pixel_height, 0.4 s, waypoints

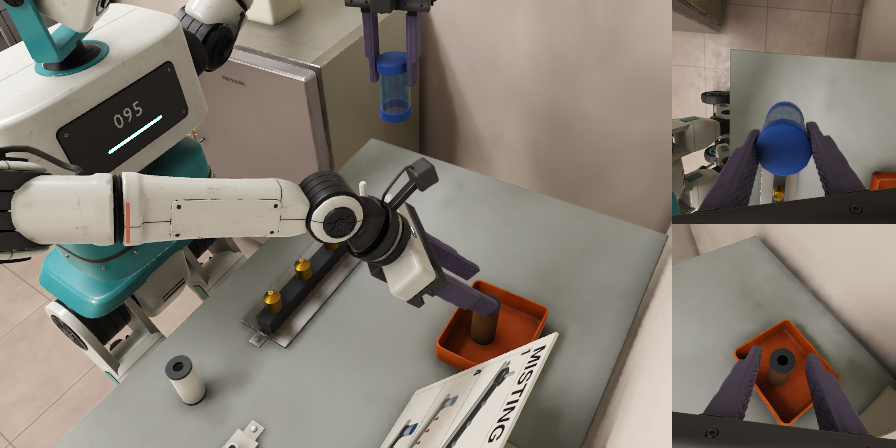R 122 575 449, 66 74 13, 19 -1 -98, 51. L 46 461 806, 0 100 0, 92 0 -39, 51. Base. Camera 695, -7 70 71, 99 10 0

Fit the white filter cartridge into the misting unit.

R355312123501466501500 L392074234500500500490
